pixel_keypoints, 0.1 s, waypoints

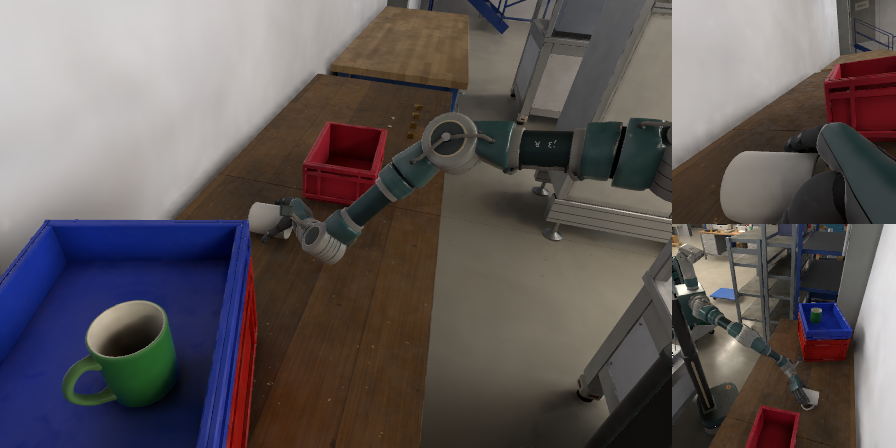R -156 -9 1037, -76 21 62, 24 -79 57, 96, tips 15 -10 124, 21 103 125, 4 105 126, -13 106 122, -28 104 103. Camera 1558, 6 -80 -60

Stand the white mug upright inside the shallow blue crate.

R471476499429519502444469498t500505501i500493501m500496500r500496500l500498502
